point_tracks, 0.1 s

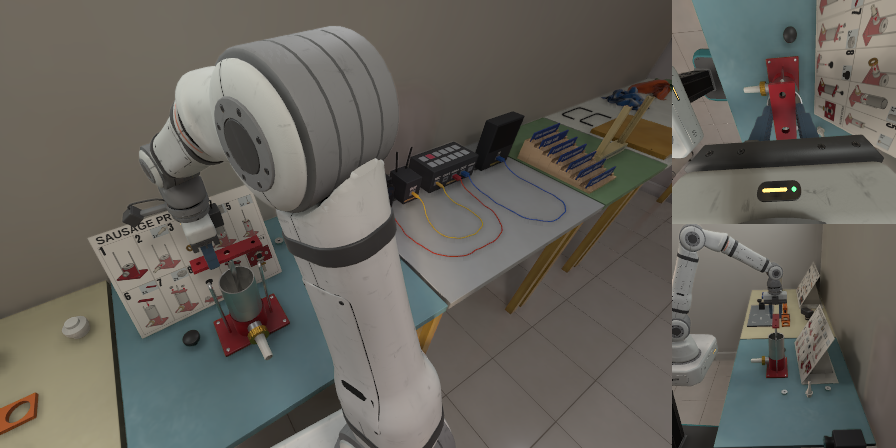R -258 66 641, 0 74 68, -53 -57 62, 33. Base. Camera 775, 0 -74 -67
0: (190.9, 210.6, 0.559)
1: (212.9, 263.6, 0.624)
2: (205.8, 247.2, 0.657)
base: (0.000, 0.000, 0.000)

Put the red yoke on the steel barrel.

0: (191.7, 211.6, 0.561)
1: (211.4, 259.0, 0.636)
2: (208.6, 252.8, 0.648)
